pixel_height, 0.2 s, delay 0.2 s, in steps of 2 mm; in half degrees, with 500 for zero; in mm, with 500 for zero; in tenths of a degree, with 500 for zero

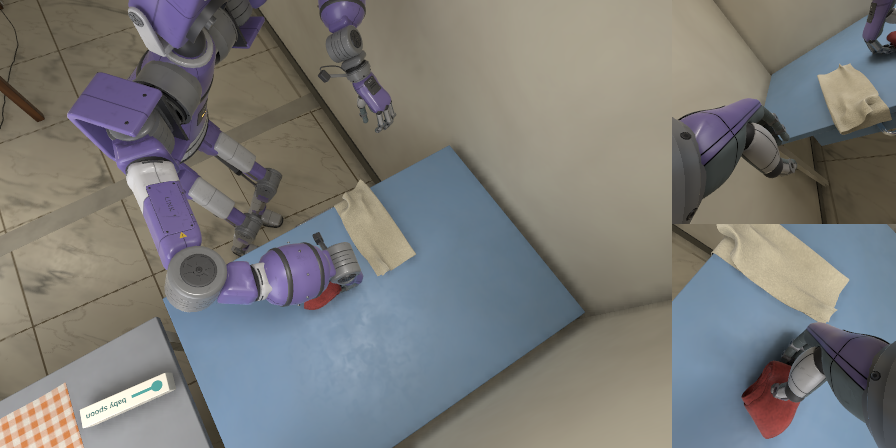R -5 983 216, -48 84 -23, 76 54 36, 27, tips 15 23 124, 21 65 125, 4 65 125, -12 69 121. L 108 871 640, 7 100 -6, -75 10 66, 32, tips 15 -24 124, 21 -70 125, 4 -70 125, -12 -71 122. Base. Camera 1785, 1 93 36, 100 -1 0

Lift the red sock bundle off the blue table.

R329282401493500513487t500507500i500494500m500493500r500494500 L371122457500500500501t500500500i500500500m500500500r500500500 B500500500
